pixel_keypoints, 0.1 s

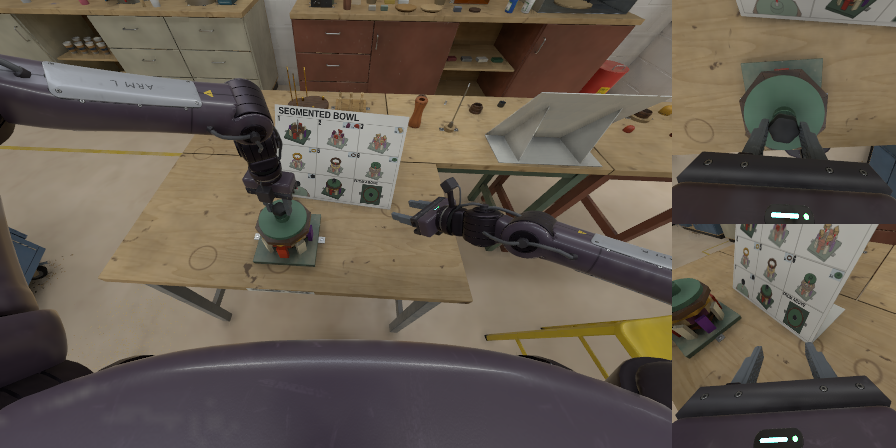R 194 -39 631, -51 -21 84, 78 -52 34, 60. L -153 -42 605, 0 56 83, 98 17 -12, 43. Base. Head 0 56. Camera 643, 0 -56 -83

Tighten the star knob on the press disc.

R605490501557488501577467501 L432427502450482493436469510 B500500500 E499500
